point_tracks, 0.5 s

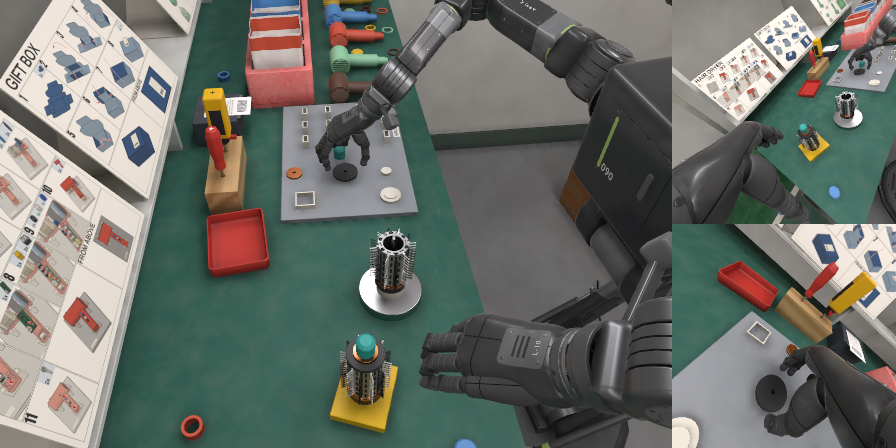R 21 -141 1190, 3 67 74, -100 7 -1, 67, tips 15 6 124, 23 87 126, 6 88 125, -10 40 66, -22 39 59. L 162 152 539, 11 54 83, 89 31 -32, 96, tips 15 12 123, 21 -106 124, 4 -106 125, -13 -107 122, -28 -104 102. Base. Camera 840, -3 -67 -74
0: (343.1, 117.9, 1.102)
1: (363.3, 159.9, 1.191)
2: (325.3, 162.3, 1.190)
3: (0.015, 0.006, 0.124)
4: (0.023, 0.087, 0.126)
5: (0.006, 0.088, 0.125)
6: (-0.010, 0.040, 0.066)
7: (-0.022, 0.039, 0.059)
10: (511.4, 327.0, 0.439)
11: (549.4, 393.9, 0.520)
12: (437.9, 348.4, 0.558)
13: (0.015, 0.012, 0.123)
14: (0.021, -0.106, 0.124)
15: (0.004, -0.106, 0.125)
16: (-0.013, -0.107, 0.122)
17: (-0.028, -0.104, 0.102)
base: (0.000, 0.000, 0.000)

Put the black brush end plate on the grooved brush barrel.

0: (343.0, 118.3, 1.101)
1: (363.1, 160.3, 1.190)
2: (325.2, 162.7, 1.189)
6: (-0.010, 0.040, 0.065)
7: (-0.021, 0.039, 0.060)
base: (0.000, 0.000, 0.001)
